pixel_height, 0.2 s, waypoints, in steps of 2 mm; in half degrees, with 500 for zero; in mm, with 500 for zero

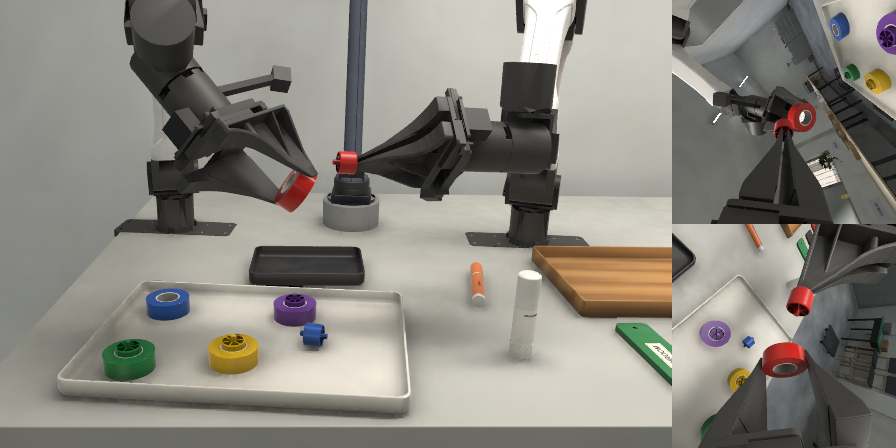R -42 169 656, 65 70 -30, 58 -71 -39, 51. L 36 157 698, -98 -6 -21, 11 70 -71, 4. Camera 1152, 1 31 95, 100 -2 0

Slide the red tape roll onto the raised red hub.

R276151505520517471490 L347160498500504500496
